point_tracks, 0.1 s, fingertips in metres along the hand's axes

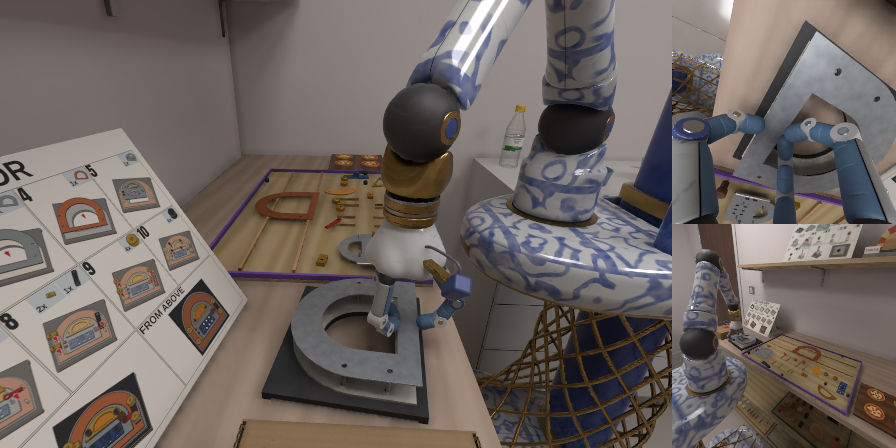R 79 129 449, -2 91 42, -99 -8 13, 15, tips 0 -31 132, 7 5 134, -5 5 134. Base. Camera 348, 1 -91 -42
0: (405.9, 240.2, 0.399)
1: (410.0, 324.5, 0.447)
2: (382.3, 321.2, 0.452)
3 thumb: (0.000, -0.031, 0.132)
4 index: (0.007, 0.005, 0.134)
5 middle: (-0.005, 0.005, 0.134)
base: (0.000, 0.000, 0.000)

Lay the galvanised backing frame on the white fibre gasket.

0: (406.4, 242.3, 0.401)
1: (403.7, 325.9, 0.449)
2: (387.9, 323.8, 0.452)
3 thumb: (0.000, -0.029, 0.133)
4 index: (0.002, 0.002, 0.129)
5 middle: (-0.001, 0.001, 0.129)
